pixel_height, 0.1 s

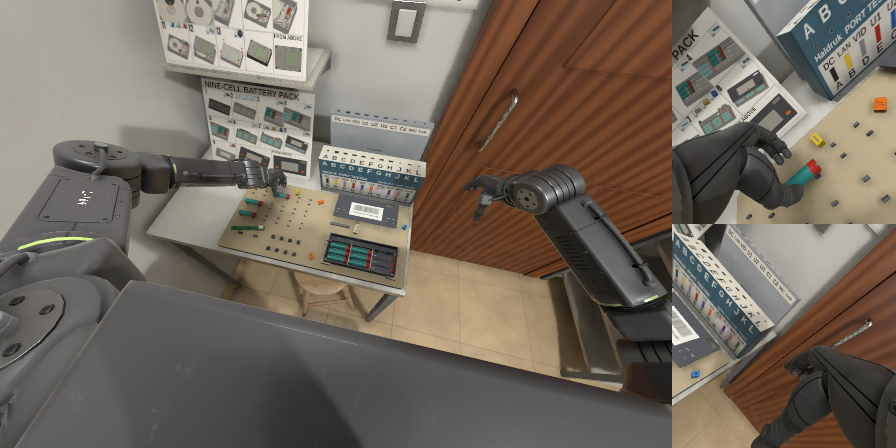R 356 480 341, 0 100 0, 7 0 100, 81, tips 13 -10 103, 18 89 104, 3 89 105, -11 90 102, -24 88 86. L -201 638 509, 0 100 0, -24 0 -97, 33, tips 13 -17 105, 20 -62 105, 5 -62 105, -8 -34 56, -18 -33 50. Base. Head 12 60. Camera 695, 0 87 50, 100 0 0

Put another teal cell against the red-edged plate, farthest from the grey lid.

R471202215 L278189054500500500501t500500500i500500500m500500500r500500500l500500500 B500500500
